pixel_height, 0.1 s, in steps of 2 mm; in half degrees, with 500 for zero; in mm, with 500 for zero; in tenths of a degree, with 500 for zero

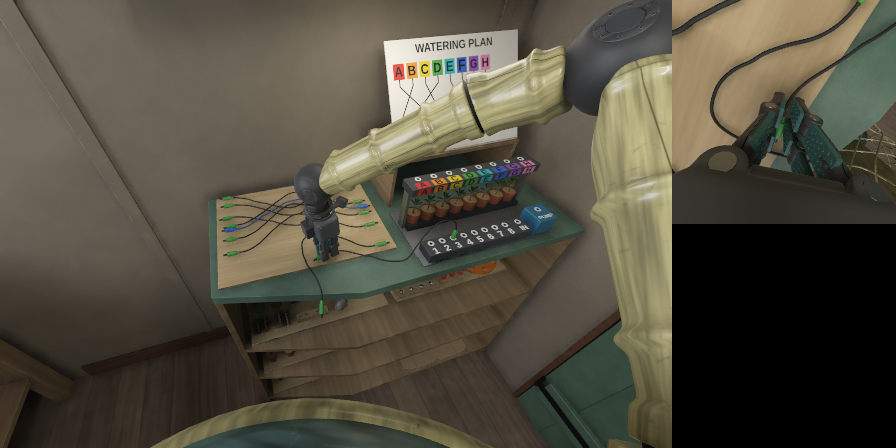R -23 610 525, 10 99 6, 49 0 -87, 10. Base. Camera 1520, 0 70 72, 100 0 0

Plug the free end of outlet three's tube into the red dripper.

R327246461504496502490 B500500500
